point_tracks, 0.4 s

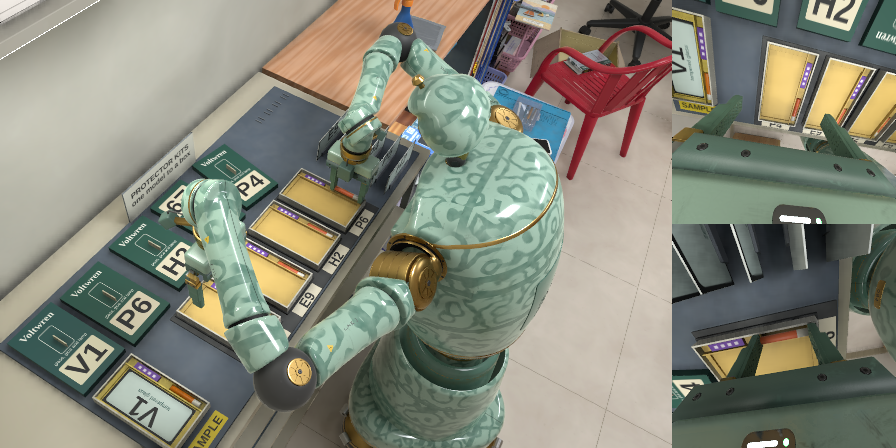R 28 -79 1385, -11 62 77, 87 44 -23, 64. L -215 98 1070, -10 62 78, 50 -64 58, 110. Base. Camera 1898, 11 -61 -78
0: (353.3, 153.9, 1.292)
1: (331.4, 182.5, 1.395)
2: (362.1, 197.4, 1.376)
10: (214.3, 237.1, 0.976)
11: (239.2, 252.6, 1.107)
12: (195.7, 301.9, 1.032)
base: (0.000, 0.000, 0.000)

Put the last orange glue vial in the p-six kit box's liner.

0: (354.9, 147.3, 1.280)
1: (329.7, 175.3, 1.385)
2: (366.6, 193.1, 1.362)
10: (231.2, 213.5, 1.009)
11: (247.2, 242.5, 1.122)
12: (219.2, 265.2, 1.083)
